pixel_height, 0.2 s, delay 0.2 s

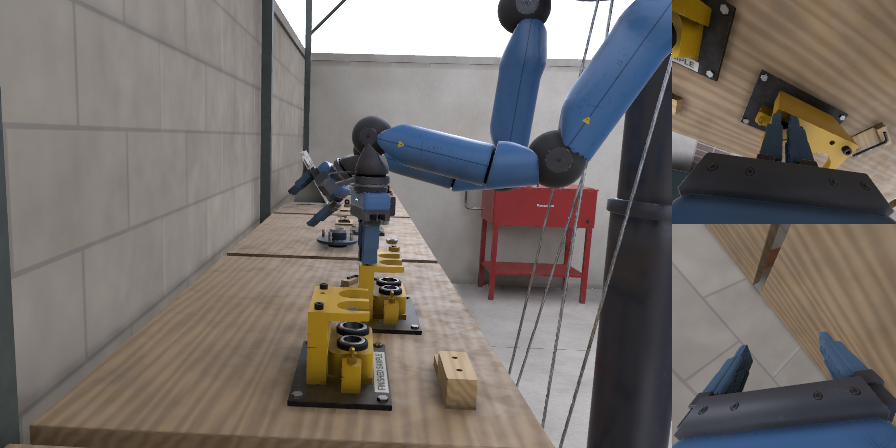R -77 178 1476, -71 66 24, 50 71 -49, 94. L 66 221 1075, 0 100 0, -24 0 97, 11. Base. Camera 348, 0 15 99, 100 -3 0

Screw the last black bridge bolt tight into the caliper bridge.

R303205170 L367255127500504500515 B500500500
